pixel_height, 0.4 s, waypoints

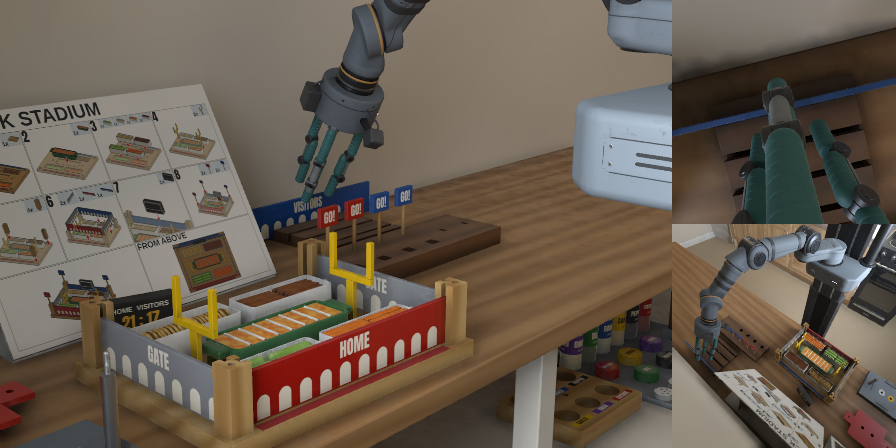R -39 376 1595, -34 88 33, 28 -24 93, 45. Base. Camera 456, 0 27 96, 100 0 0

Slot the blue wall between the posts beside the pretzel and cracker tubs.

R308195062
